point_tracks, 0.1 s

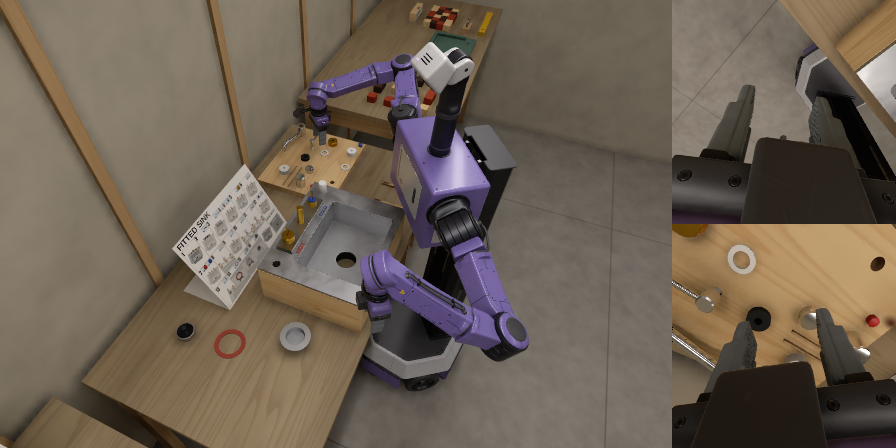R -69 -360 1836, 0 66 75, 40 69 -60, 56. L 94 237 1111, 0 65 76, -20 -74 64, 51. Base. Camera 1323, 0 -65 -76
0: (317.6, 112.1, 1.746)
1: (315.1, 131.3, 1.859)
2: (322.0, 141.8, 1.813)
10: (375.7, 291.4, 1.021)
11: (368.8, 304.7, 1.134)
12: (375.9, 329.5, 1.089)
base: (0.000, 0.000, 0.000)

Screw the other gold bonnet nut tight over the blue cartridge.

0: (325.0, 109.2, 1.808)
1: (319.8, 128.7, 1.918)
2: (331.4, 136.9, 1.881)
10: (375.7, 291.3, 1.021)
11: (368.8, 304.7, 1.134)
12: (375.9, 329.5, 1.089)
